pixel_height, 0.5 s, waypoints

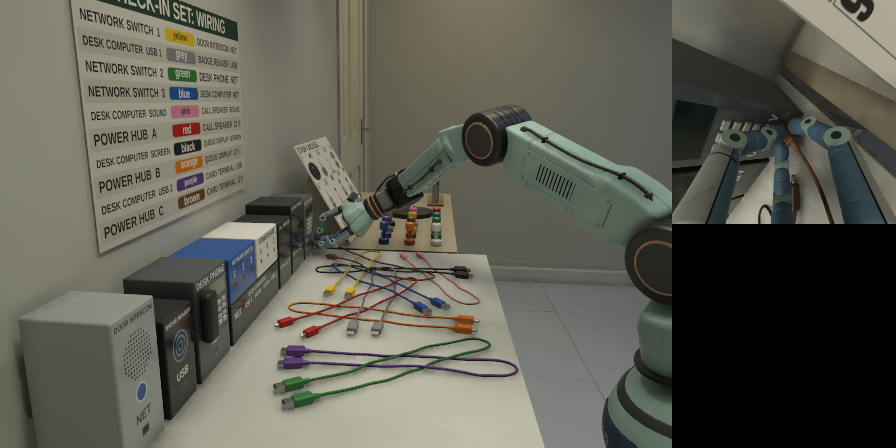R -47 345 1345, -84 52 14, 51 85 -9, 10, tips 0 -6 143, 15 5 146, -16 5 146. Base. Camera 381, 0 22 98, 100 1 0

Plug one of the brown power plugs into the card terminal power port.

R319239036500500500518t500484504i504505500m497506500 B500500500
